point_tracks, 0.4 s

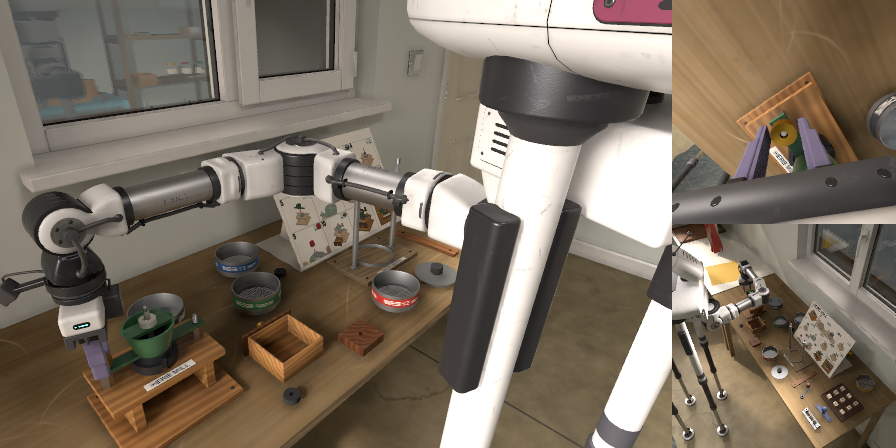R -341 198 631, -2 89 46, -43 -42 80, 34. Base. Camera 590, 2 -89 -45
0: (79.7, 291.3, 0.576)
1: (100.2, 371.7, 0.609)
2: (100.2, 346.8, 0.652)
base: (0.000, 0.000, 0.000)

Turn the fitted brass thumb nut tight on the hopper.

0: (79.5, 291.3, 0.576)
1: (115.9, 362.8, 0.625)
2: (84.8, 354.9, 0.637)
